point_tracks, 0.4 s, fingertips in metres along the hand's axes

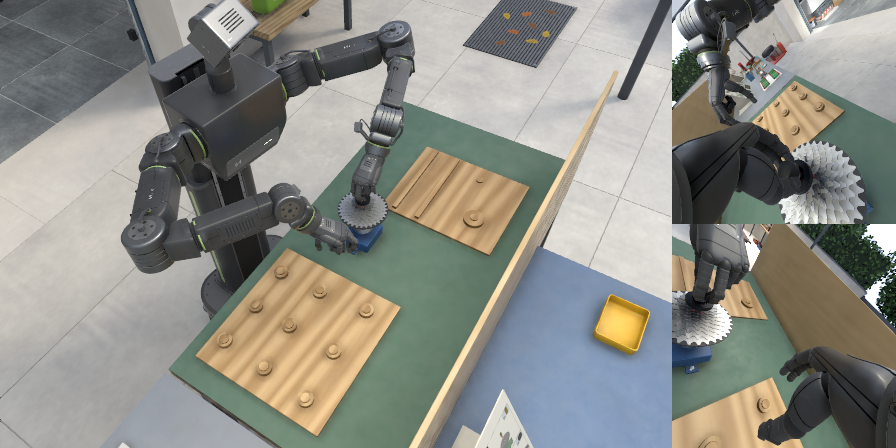R -3 55 1299, 4 62 78, 100 0 -5, 60, tips 12 3 105, 20 76 105, 5 76 105, -8 34 55, -18 33 50. L 70 -83 1430, 5 63 78, 53 -68 51, 16, tips 14 -25 104, 20 -54 105, 4 -54 105, -9 -36 47, -18 -35 43. Base. Camera 1259, -4 -62 -78
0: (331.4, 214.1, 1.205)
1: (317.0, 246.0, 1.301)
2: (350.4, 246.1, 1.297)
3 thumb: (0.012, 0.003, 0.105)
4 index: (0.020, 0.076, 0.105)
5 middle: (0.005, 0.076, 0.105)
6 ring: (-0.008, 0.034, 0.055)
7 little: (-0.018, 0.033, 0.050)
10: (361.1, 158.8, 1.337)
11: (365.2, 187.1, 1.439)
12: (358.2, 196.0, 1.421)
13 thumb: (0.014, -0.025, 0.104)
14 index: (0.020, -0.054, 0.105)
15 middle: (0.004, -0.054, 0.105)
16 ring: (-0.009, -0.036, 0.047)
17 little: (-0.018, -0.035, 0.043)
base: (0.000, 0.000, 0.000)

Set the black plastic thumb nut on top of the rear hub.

0: (331.6, 214.4, 1.205)
1: (317.3, 246.2, 1.301)
2: (350.5, 246.3, 1.297)
3 thumb: (0.013, 0.004, 0.105)
7 little: (-0.018, 0.033, 0.049)
10: (362.1, 159.2, 1.335)
11: (365.2, 191.4, 1.430)
12: (357.3, 192.8, 1.427)
13 thumb: (0.015, -0.044, 0.098)
14 index: (0.018, -0.041, 0.101)
15 middle: (0.005, -0.046, 0.102)
